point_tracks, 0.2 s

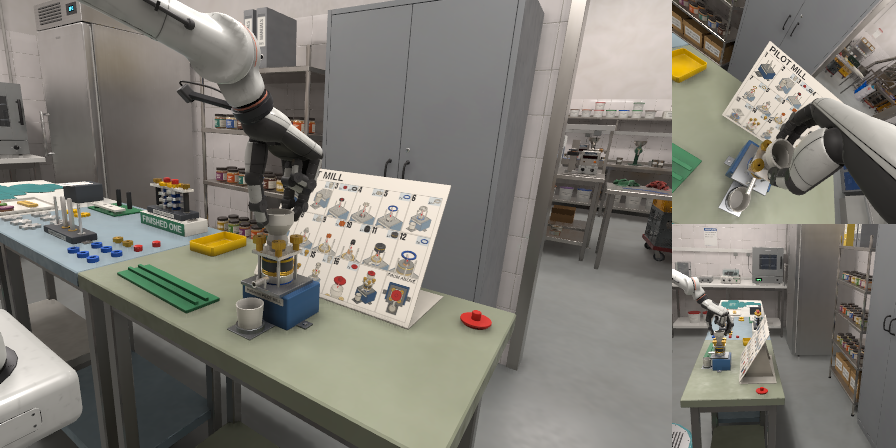R -110 -21 721, -5 97 25, 56 -18 81, 52, tips 21 29 177, 34 102 178, 9 103 178, -14 61 79, -31 59 72. Base. Camera 371, 5 -97 -25
0: (277.1, 146.6, 0.691)
1: (262.7, 214.9, 0.692)
2: (289.2, 208.8, 0.750)
3: (0.021, 0.029, 0.177)
4: (0.034, 0.102, 0.178)
5: (0.009, 0.103, 0.178)
6: (-0.014, 0.061, 0.079)
7: (-0.031, 0.059, 0.072)
base: (0.000, 0.000, 0.000)

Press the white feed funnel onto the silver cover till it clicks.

0: (277.1, 149.2, 0.692)
1: (265.7, 216.7, 0.700)
2: (286.7, 211.7, 0.746)
3: (0.023, 0.048, 0.173)
4: (0.033, 0.093, 0.177)
5: (0.009, 0.094, 0.175)
6: (-0.014, 0.062, 0.079)
7: (-0.030, 0.059, 0.072)
